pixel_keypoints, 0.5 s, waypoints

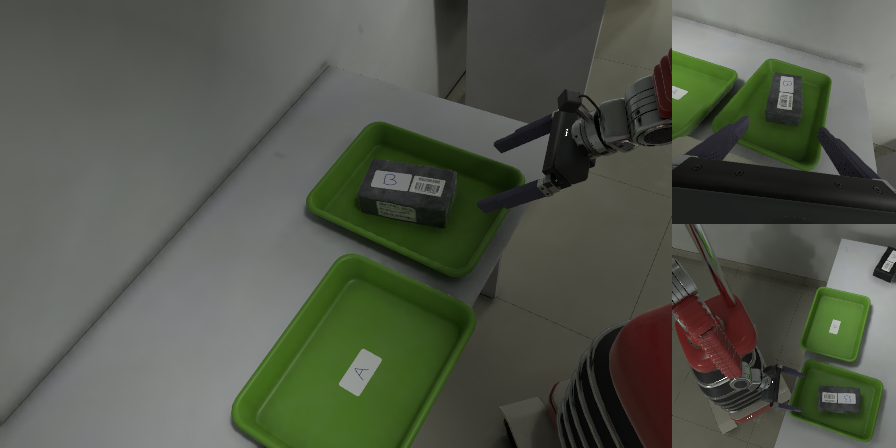R 273 -85 985, -59 25 76, 34 -78 52, 128. Camera 894, -16 -59 -79

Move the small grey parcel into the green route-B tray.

R731368468658459470674363473
